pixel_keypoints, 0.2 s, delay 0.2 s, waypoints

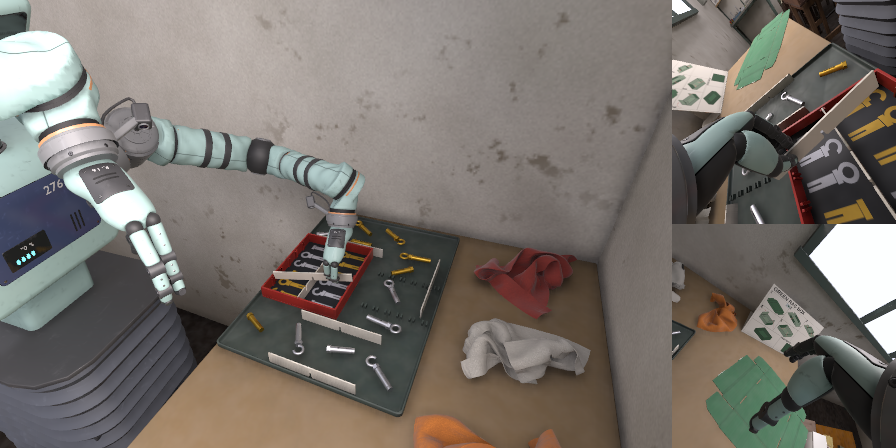R -192 44 410, 4 83 55, 68 38 -62, 81, tips 13 -10 103, 18 89 104, 3 90 105. L -4 112 856, 5 75 66, 17 -66 74, 0, tips 13 -33 104, 20 -45 105, 5 -44 105. Camera 1439, -4 -83 -56

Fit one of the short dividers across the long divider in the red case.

R276405499300532500338595501 L481524481490575487484590483t501496499i499502499m500502499
